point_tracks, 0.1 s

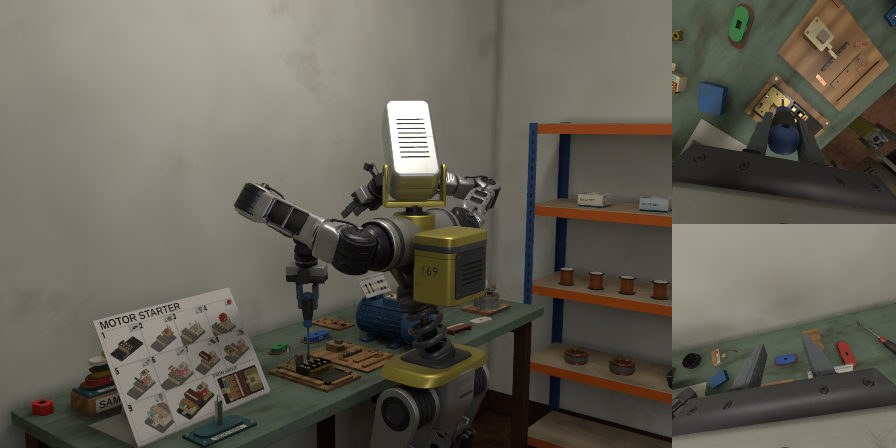R 49 -36 2287, -59 54 60, 66 -11 74, 50. L -80 231 2066, 2 97 24, 97 3 -23, 32. Base. Camera 717, 0 -99 -14
0: (373.9, 190.2, 2.215)
1: (343.2, 212.8, 2.260)
2: (357.5, 210.7, 2.313)
10: (305.6, 263.6, 2.038)
11: (315.7, 304.2, 2.060)
12: (298.3, 303.1, 2.072)
base: (0.000, 0.000, 0.000)

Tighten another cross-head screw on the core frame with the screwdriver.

0: (373.8, 190.2, 2.215)
1: (343.1, 212.8, 2.261)
2: (357.4, 210.7, 2.313)
10: (303.5, 264.5, 2.040)
11: (312.3, 306.0, 2.051)
12: (302.0, 303.5, 2.081)
